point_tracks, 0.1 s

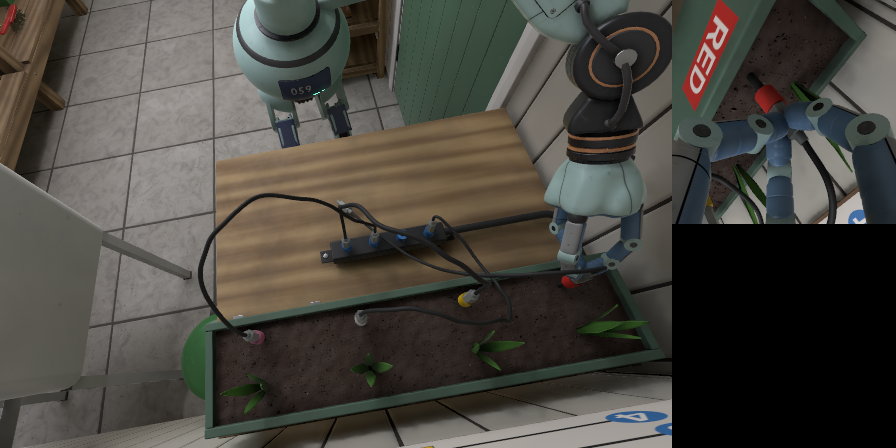R 326 57 418, 19 89 41, 11 39 -91, 3, tips 0 -5 142, 11 2 145, -11 2 145. Base. Camera 1353, -8 -39 -92
0: (593.7, 179.9, 0.369)
1: (574.1, 261.5, 0.429)
2: (588.2, 270.4, 0.408)
3: (0.000, -0.005, 0.142)
4: (0.011, 0.002, 0.145)
5: (-0.011, 0.002, 0.145)
base: (0.000, 0.000, 0.000)

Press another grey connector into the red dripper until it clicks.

0: (595.0, 170.7, 0.365)
1: (572.3, 252.9, 0.428)
2: (592.4, 264.9, 0.399)
3: (0.000, -0.013, 0.143)
4: (0.018, 0.006, 0.145)
5: (-0.017, 0.007, 0.145)
